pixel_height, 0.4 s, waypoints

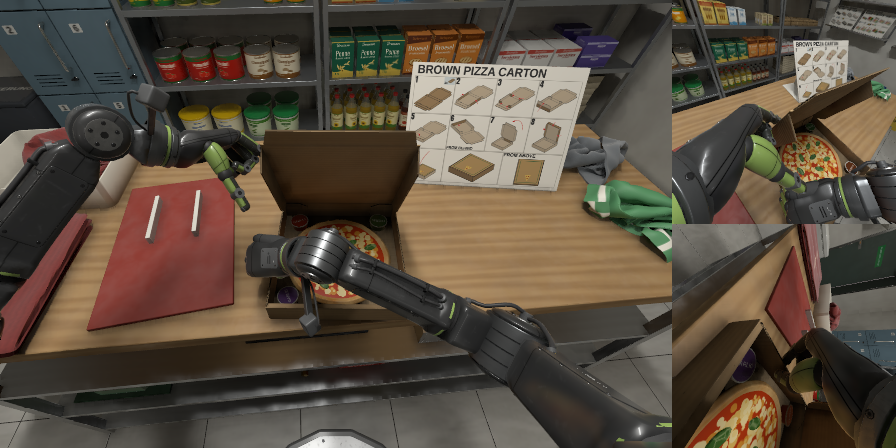R -125 535 357, -1 82 57, -100 0 -1, 0, tips 15 40 124, 16 56 125, 7 45 63, -10 43 56, -22 42 51. L -129 350 404, 66 73 -20, -30 1 -95, 72, tips 15 12 123, 15 -105 124, 6 -44 74, -10 -40 66, -22 -39 59. Base. Head 0 49. Camera 576, 0 75 66, 100 0 0

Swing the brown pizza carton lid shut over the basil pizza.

R274264040500500500514t500487500i499511500m500499508r500497505l501498506 L259180227500500500501t500500500i500497499m500500499r500500499l500500500 B500500500 E501499
